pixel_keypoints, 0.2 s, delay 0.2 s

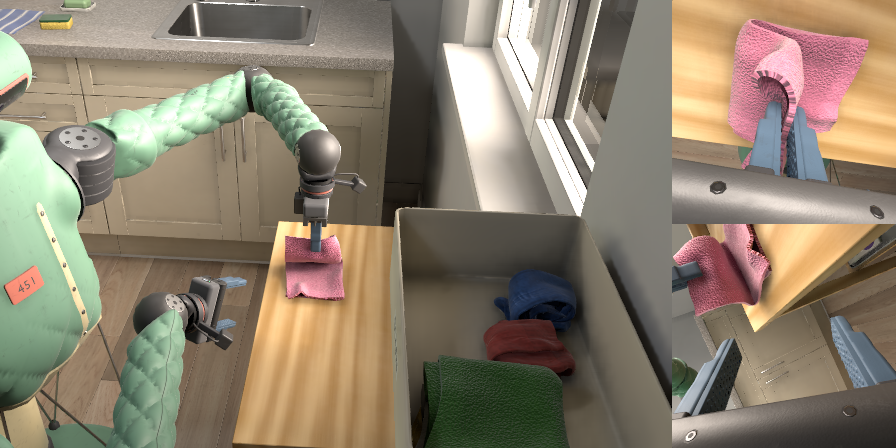R -196 151 1324, 44 -2 90, -26 95 15, 74. L -42 41 1439, -3 87 50, -3 50 -87, 7. Camera 933, 3 -83 -56

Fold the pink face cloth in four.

R358628500 L480484495479563497479555493
